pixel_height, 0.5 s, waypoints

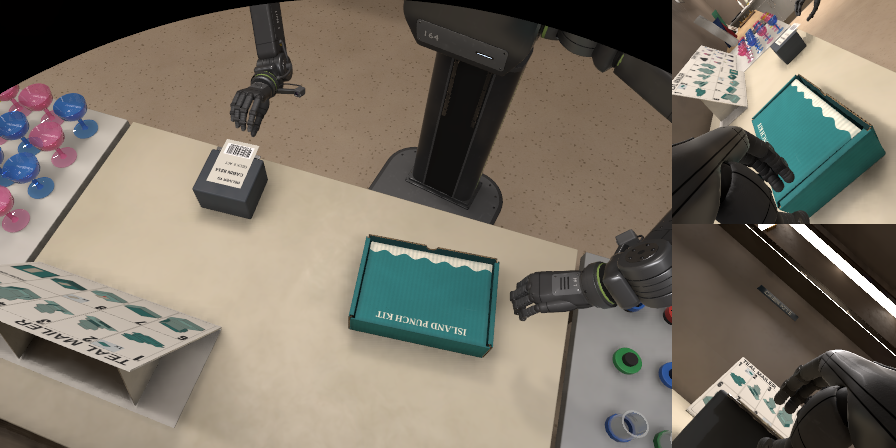R -203 862 723, -23 42 -88, -10 -91 -41, 31, tips 13 18 104, 18 61 105, 4 61 105, -10 62 102, -23 63 92. L 312 785 289, 1 100 -3, 98 -1 -21, 26, tips 13 -20 104, 18 -58 105, 3 -59 105, -10 -60 103, -23 -61 92. Base. Camera 942, -2 87 49, 100 2 0

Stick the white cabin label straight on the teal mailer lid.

R249128078500502500499t500500500m500500500r500500500l500500500 L535301156500500500501t500500500m500500500r500499500l500499500 B500500500
